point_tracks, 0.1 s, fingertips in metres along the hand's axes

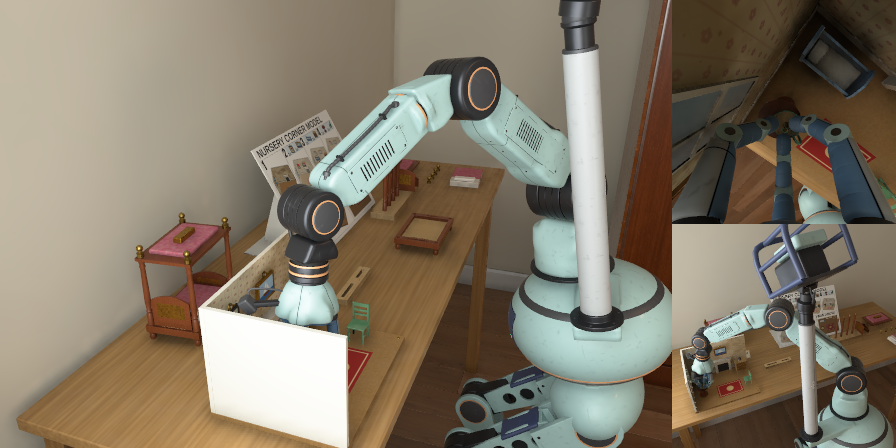R -47 226 949, -4 97 25, 27 -23 94, 14, tips 0 -15 146, 13 8 146, -13 7 146. Base. Camera 666, -2 -92 -40
0: (306.7, 296.7, 0.919)
1: (300.7, 375.0, 0.933)
2: (307.8, 364.8, 0.965)
3 thumb: (0.000, -0.015, 0.146)
4 index: (0.013, 0.008, 0.146)
5 middle: (-0.013, 0.007, 0.146)
base: (0.000, 0.000, 0.000)

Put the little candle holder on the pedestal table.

0: (307.3, 288.5, 0.918)
1: (301.3, 367.1, 0.931)
2: (308.3, 357.2, 0.964)
5 middle: (-0.013, 0.007, 0.147)
